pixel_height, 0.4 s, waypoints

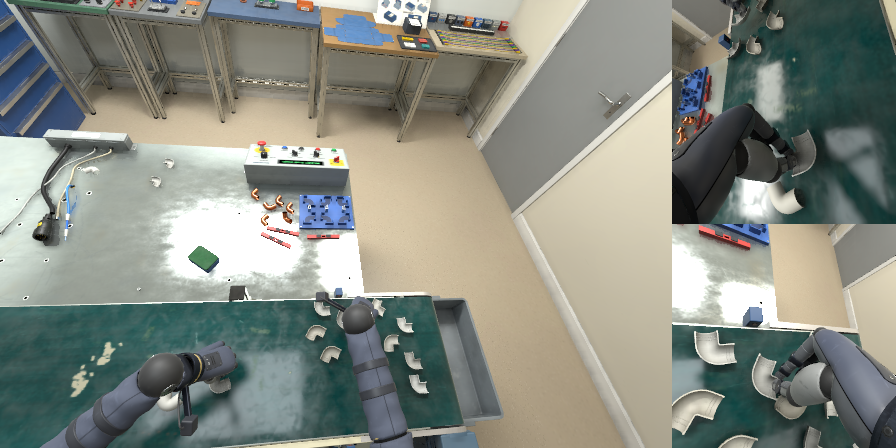R 150 837 220, -10 97 -20, 50 22 84, 0, tips 15 38 125, 17 51 126, 6 43 69, -10 41 61, -21 40 55. L -192 840 76, -20 97 -10, -83 -22 -51, 0, tips 15 -38 125, 17 -50 125, 7 -44 68, -10 -41 61, -21 -40 55. Base. Camera 1011, 11 83 55, 99 -13 0

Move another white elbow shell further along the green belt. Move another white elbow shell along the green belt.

R349320170500500500501t501505498i501495498m500500500r500500500l500500500 L221373156t501494498i500500499m500500501r500500500l500500500 B500500500
